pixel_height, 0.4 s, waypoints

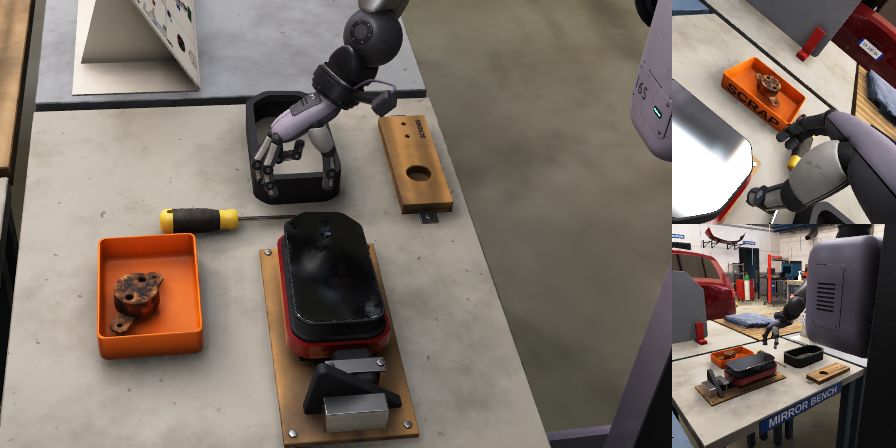R 2 852 1023, 8 96 -26, -99 4 -16, 56, tips 13 4 104, 20 71 105, 5 74 105, -9 34 55. Base. Camera 969, 4 67 74, 100 -6 0

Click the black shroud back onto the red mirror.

R272135111487500501479t500511500i500489500m500488500r500500501
